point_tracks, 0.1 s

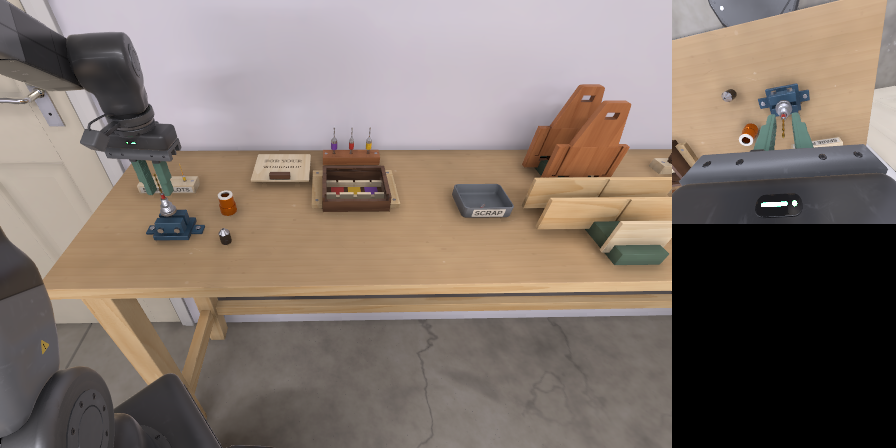R -332 -68 659, -1 75 67, -100 -6 4, 22. Base. Camera 1362, 1 -75 -67
0: (134.7, 127.3, 0.579)
1: (169.0, 187.2, 0.658)
2: (147.2, 186.0, 0.660)
base: (0.000, 0.000, 0.000)

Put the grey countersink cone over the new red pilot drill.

0: (127.1, 106.7, 0.555)
1: (163.8, 171.3, 0.635)
2: (140.8, 170.5, 0.636)
